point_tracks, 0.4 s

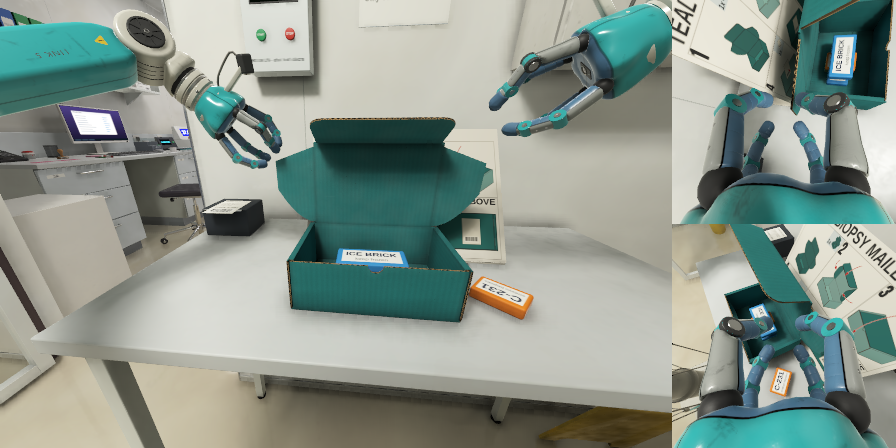R 224 -144 307, -70 36 62, 72 39 58, 37, tips 0 -25 123, 26 0 123, 0 25 123, -25 0 123. L -125 -135 437, 71 55 45, 55 -3 -83, 38, tips 0 25 123, 25 0 123, 0 -26 123, -25 0 123. Base. Head 6 21. Camera 1050, 0 -94 -35
0: (644.6, 34.5, 0.233)
1: (499.1, 97.8, 0.290)
2: (511.9, 126.8, 0.323)
3: (0.000, -0.025, 0.123)
4: (0.026, 0.000, 0.123)
5: (0.000, 0.025, 0.123)
6: (-0.025, 0.000, 0.123)
10: (206.9, 100.5, 0.383)
11: (273.2, 146.1, 0.413)
12: (263.4, 154.9, 0.461)
13: (0.000, 0.025, 0.123)
14: (0.025, 0.000, 0.123)
15: (0.000, -0.026, 0.123)
16: (-0.025, 0.000, 0.123)
base: (0.000, 0.000, 0.000)
head: (0.097, 0.358)

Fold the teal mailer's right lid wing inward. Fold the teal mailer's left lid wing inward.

0: (602.5, 71.0, 0.304)
1: (498.3, 127.6, 0.357)
2: (507.4, 142.4, 0.394)
3: (0.000, -0.026, 0.123)
10: (206.7, 100.5, 0.383)
11: (273.0, 146.0, 0.414)
12: (263.3, 154.9, 0.461)
13: (0.000, 0.026, 0.123)
15: (0.000, -0.025, 0.123)
